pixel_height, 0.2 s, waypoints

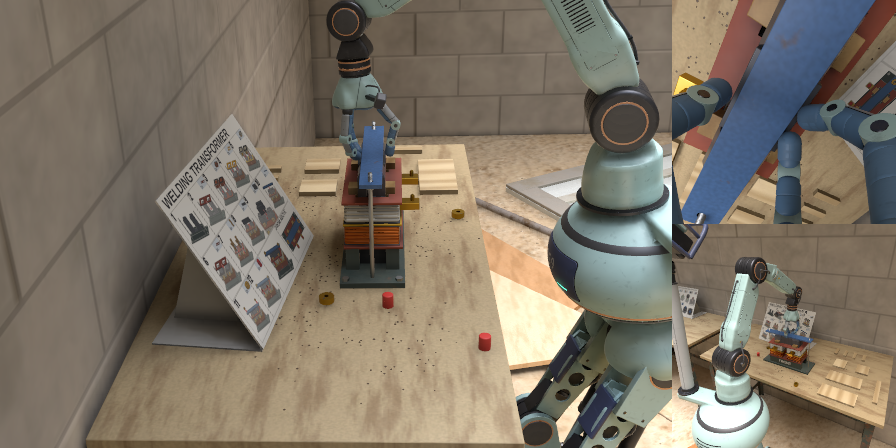R 28 596 1570, 7 100 -6, -100 7 6, 39, tips 0 -49 147, 13 12 143, -11 11 142. Base. Camera 802, -2 43 90, 100 4 0

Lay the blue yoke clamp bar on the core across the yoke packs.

R367134237499500500557t500492500i533515503m464515503 B500500500
